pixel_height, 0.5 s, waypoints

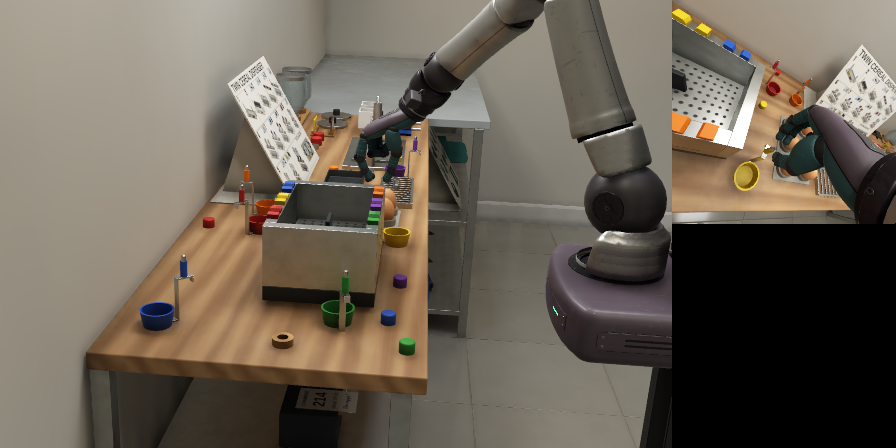R 96 458 1628, 0 100 0, -93 0 36, 18, tips 15 30 125, 24 63 125, 7 64 126, -10 40 66, -21 39 60. Base. Camera 593, 1 33 95, 100 -3 0

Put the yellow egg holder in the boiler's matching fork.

R376195093500502501499t500500500i500501500m500500500r500500500l501500500 B500500500
